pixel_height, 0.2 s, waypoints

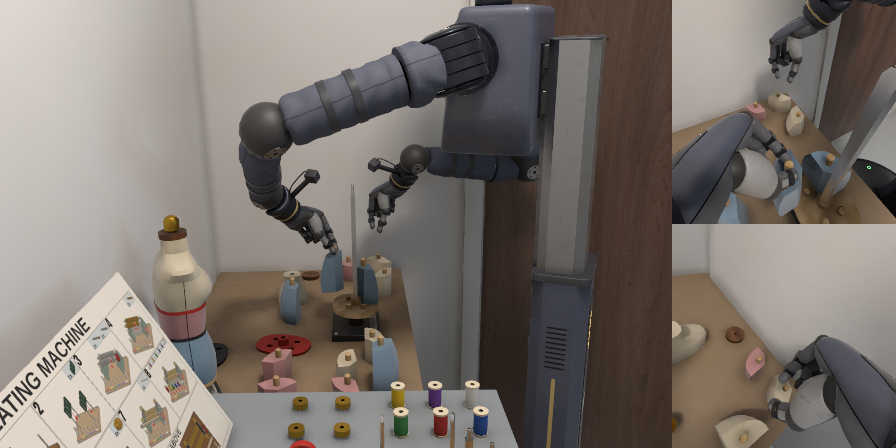R 89 508 1646, -18 98 -10, -43 2 90, 11, tips 15 28 124, 15 65 125, 6 44 74, -10 40 66, -22 39 59. L -24 490 1429, 53 84 -11, -20 0 -98, 0, tips 15 -36 124, 16 -58 126, 7 -45 63, -10 -43 56, -22 -42 51. Base. Camera 680, -1 29 96, 100 3 0

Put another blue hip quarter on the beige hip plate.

R375225172500500500499t500500500i500500500m500500500r500500500l500500499 L339248186501501500499t501491497i501509497m500500500r500500500l500500500 B500500500
